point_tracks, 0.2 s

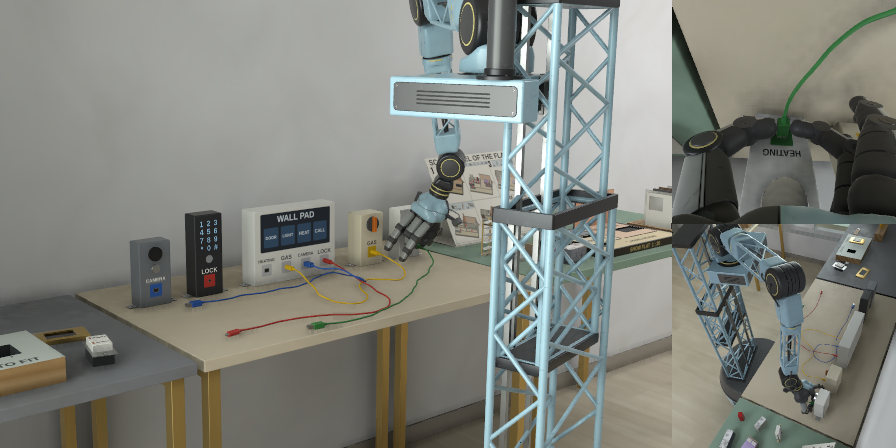R 238 67 2740, -32 86 40, -67 9 -74, 16, tips 0 -21 157, 30 94 177, 0 18 160, -30 94 177. Base. Camera 638, 1 -98 -20
0: (430.1, 210.5, 2.692)
1: (419.0, 244.9, 2.753)
2: (411.7, 246.2, 2.726)
3: (0.000, -0.021, 0.157)
4: (0.030, 0.094, 0.177)
5: (0.000, 0.018, 0.160)
6: (-0.030, 0.094, 0.177)
base: (0.000, 0.000, 0.000)

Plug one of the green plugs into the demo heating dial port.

0: (434.7, 211.7, 2.686)
1: (423.2, 246.6, 2.745)
2: (414.7, 247.3, 2.717)
3: (0.000, -0.024, 0.157)
5: (0.000, 0.019, 0.160)
base: (0.000, 0.000, -0.001)
